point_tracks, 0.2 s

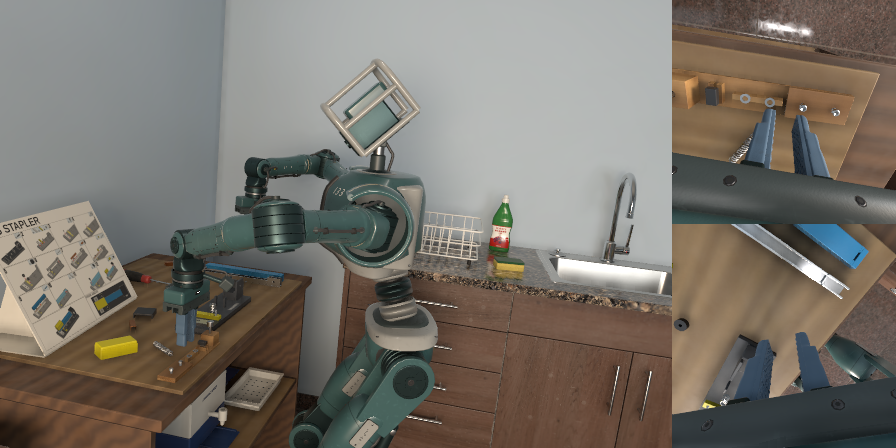R -254 36 1786, -9 98 18, 84 -2 53, 25. L -323 245 1253, -9 98 20, -30 16 -94, 19. Base. Camera 577, 9 -98 -19
0: (254.6, 196.1, 1.763)
1: (245.3, 235.1, 1.774)
2: (258.8, 234.5, 1.798)
10: (186.8, 283.4, 1.230)
11: (179.6, 339.9, 1.235)
12: (189.4, 333.7, 1.272)
base: (0.000, 0.000, 0.000)

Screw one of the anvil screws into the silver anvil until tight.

0: (254.6, 196.1, 1.763)
1: (245.3, 235.0, 1.774)
2: (258.8, 234.5, 1.798)
10: (184.5, 289.5, 1.217)
11: (178.1, 346.8, 1.222)
12: (186.8, 340.1, 1.259)
